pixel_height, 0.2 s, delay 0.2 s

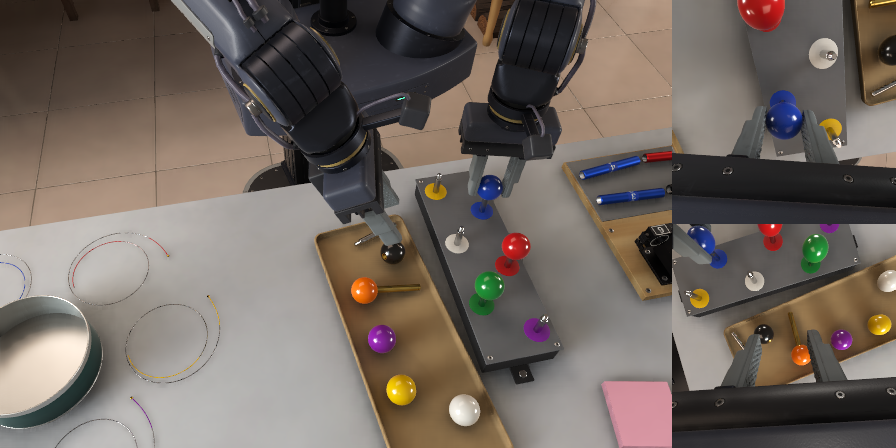R 61 512 396, 45 89 -1, -1 -1 -100, 45. L 209 576 498, -3 100 -7, -100 -2 6, 34. Camera 664, 0 80 60, 100 0 0

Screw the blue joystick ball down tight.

L489185088498605491490
